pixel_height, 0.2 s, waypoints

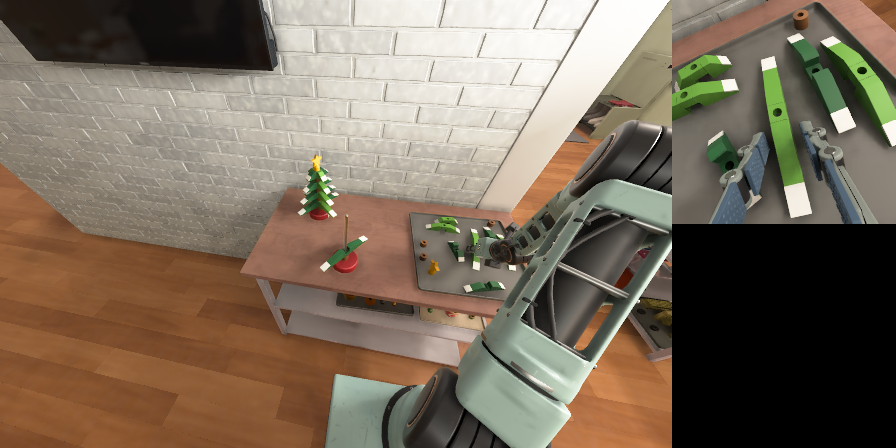R 521 657 509, 23 78 58, 93 0 -36, 42. Base. Camera 687, 0 71 71, 100 0 0

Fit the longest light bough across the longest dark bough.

R477251030500500500500 B500500500
